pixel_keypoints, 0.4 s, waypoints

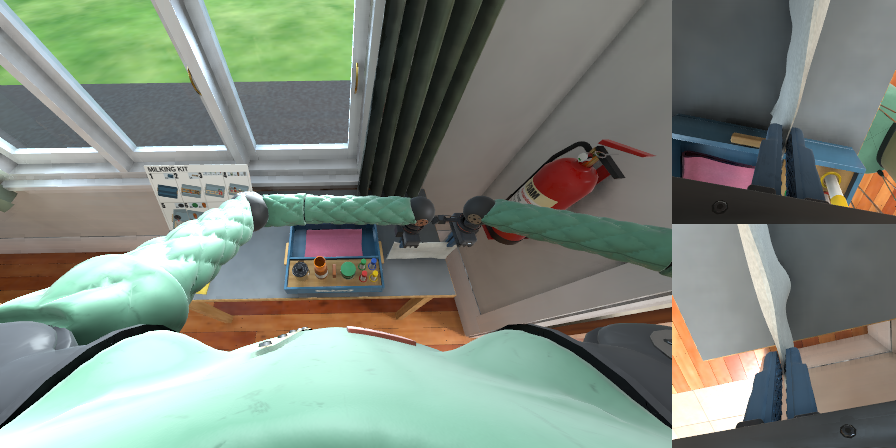R 430 71 846, 0 54 84, -1 -84 54, 6. L 250 74 845, 1 54 84, 1 84 -54, 6. Base. Head 0 57. Camera 902, 0 -53 -84

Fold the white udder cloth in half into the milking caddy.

R631490444617524448614511456 L575492446566526448565512457 B500500500 E500500
